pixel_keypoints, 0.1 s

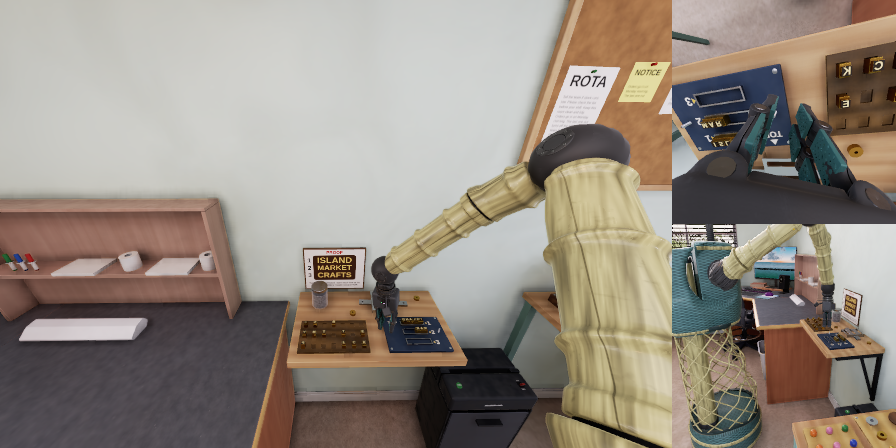R 182 353 803, 12 90 41, -89 -9 45, 27. Base. Camera 728, 0 -91 -41

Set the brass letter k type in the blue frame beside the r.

R541610488551653479540643496 B500500500
